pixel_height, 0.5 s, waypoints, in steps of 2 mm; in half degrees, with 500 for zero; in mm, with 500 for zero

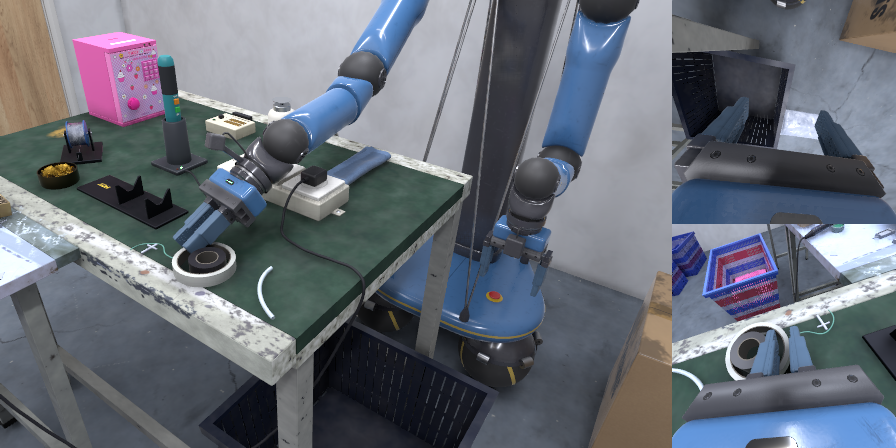R -208 432 638, -61 49 -61, -70 0 71, 19. L 371 611 805, 0 100 0, 82 0 -57, 94. Camera 1210, 2 52 85, 100 -4 0

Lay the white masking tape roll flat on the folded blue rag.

R188245385502500499500 L509277300
